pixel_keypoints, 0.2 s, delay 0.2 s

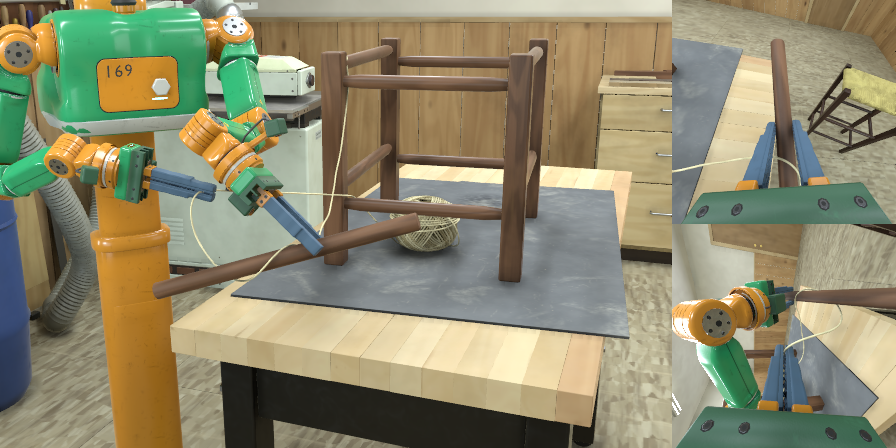R -195 -49 1185, 96 25 -10, -20 93 32, 1. L -28 28 1093, 71 70 -12, -23 6 -97, 24. Camera 499, -1 -96 -28

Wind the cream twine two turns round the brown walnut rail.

R248448434328479441326495440 L439421504492515513496513491
